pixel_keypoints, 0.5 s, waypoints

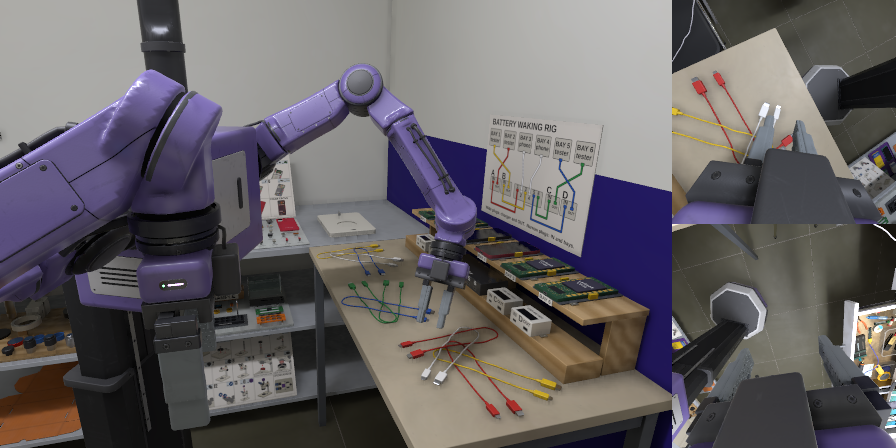R -126 132 389, 1 95 30, 21 29 -93, 94. L 188 188 856, -25 96 -8, -90 -20 38, 29. Base. Camera 556, -1 -95 -30

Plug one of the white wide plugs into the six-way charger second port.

R344530501365666501352783501 L626568471597650484620664468 B500500500
